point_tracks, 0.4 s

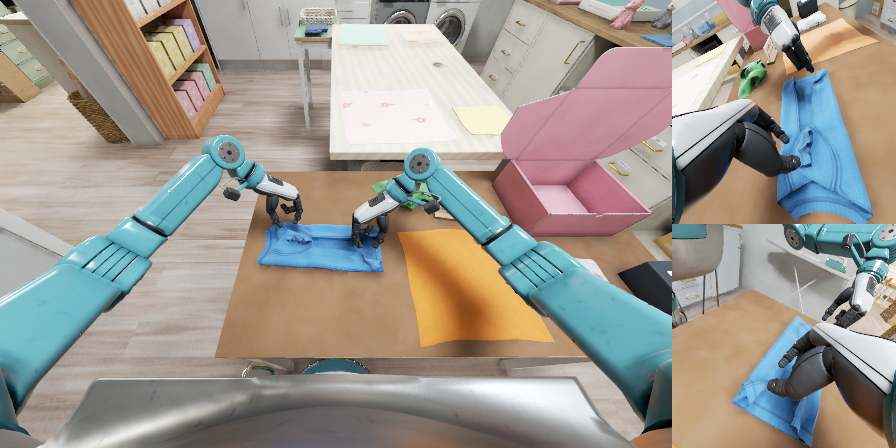R 80 50 566, 1 83 55, -100 1 0, 13, tips 15 27 125, 15 66 125, 6 44 74. L -129 -7 600, 0 79 61, -92 24 -30, 13, tips 15 -27 124, 15 -66 125, 6 -44 74. Base. Head 0 54. Camera 1364, 0 -58 -81
0: (370.5, 200.5, 0.500)
1: (373.1, 242.6, 0.566)
2: (360.2, 242.7, 0.566)
3: (0.015, 0.027, 0.125)
4: (0.015, 0.066, 0.125)
5: (0.006, 0.044, 0.074)
10: (280.1, 179.7, 0.526)
11: (280.6, 221.9, 0.595)
12: (292.9, 219.0, 0.605)
13: (0.015, -0.027, 0.124)
14: (0.015, -0.066, 0.125)
15: (0.006, -0.044, 0.074)
base: (0.000, 0.000, 0.000)
head: (-0.002, 0.949)

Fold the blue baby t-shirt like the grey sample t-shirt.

0: (361.6, 203.1, 0.459)
1: (364.4, 241.3, 0.544)
2: (350.9, 241.3, 0.544)
4: (0.015, 0.067, 0.126)
10: (269.1, 181.6, 0.494)
11: (272.7, 220.1, 0.580)
12: (285.5, 217.4, 0.586)
13: (0.015, -0.026, 0.124)
